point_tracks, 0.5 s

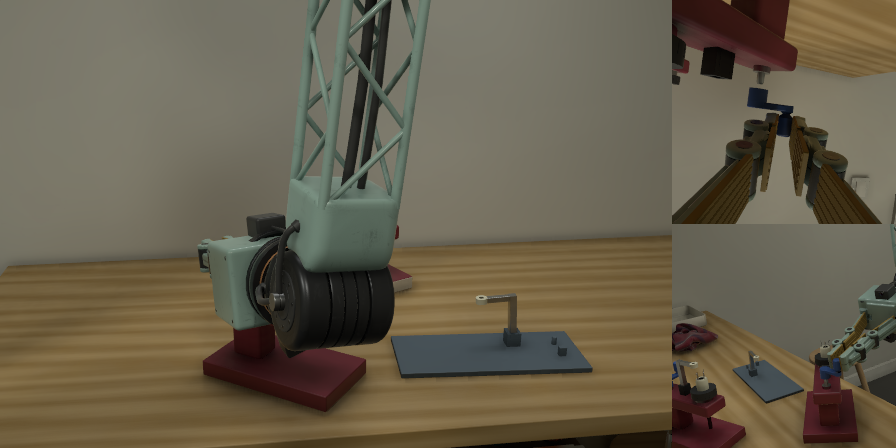R -145 36 945, -41 -8 91, -91 14 -40, 14. Camera 510, 0 -95 -32
0: (250.5, 263.7, 0.836)
1: (234.0, 249.2, 0.952)
2: (208.0, 253.4, 0.938)

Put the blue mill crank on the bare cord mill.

0: (253.6, 278.1, 0.841)
1: (229.8, 261.4, 0.953)
2: (214.7, 264.0, 0.944)
